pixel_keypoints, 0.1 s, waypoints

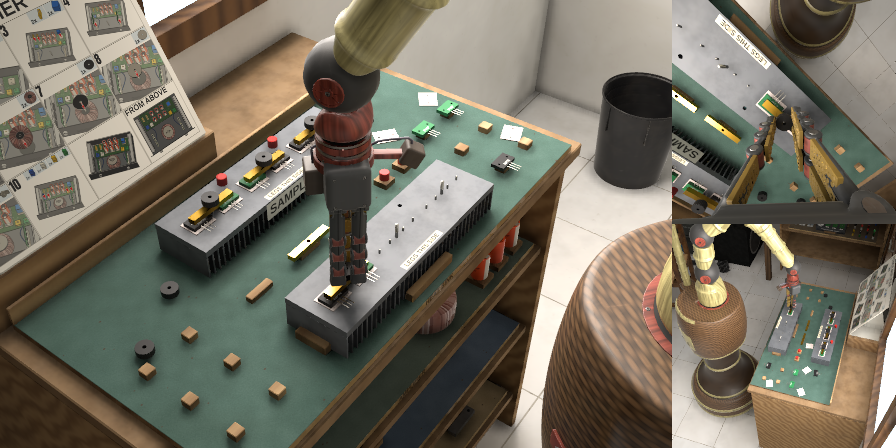R 13 48 1123, 2 75 66, 13 65 -74, 23. Base. Camera 890, -2 -74 -67

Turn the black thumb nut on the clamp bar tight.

R506445500510546492507562507
